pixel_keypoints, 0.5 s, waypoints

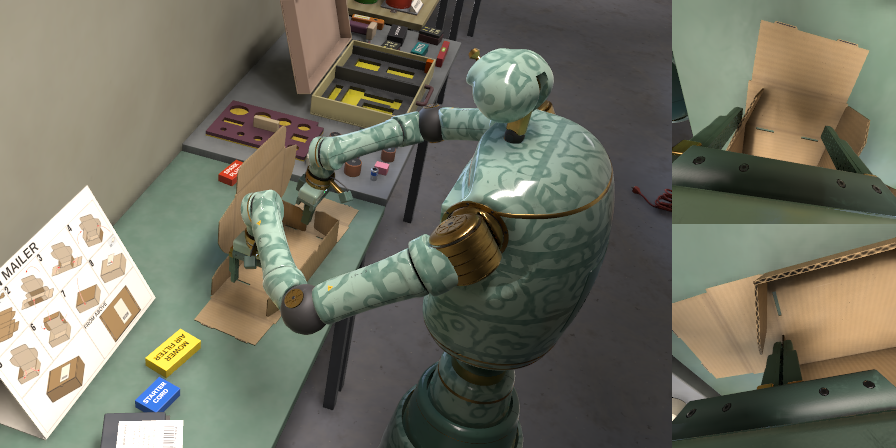R -73 -15 2089, -25 72 65, -41 53 -74, 2. L -172 136 1858, -10 79 60, -91 -32 28, 110. Base. Camera 2115, 11 -79 -61

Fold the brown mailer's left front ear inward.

R480441504471492502469497505 L411533493387572500441603500 B500500500
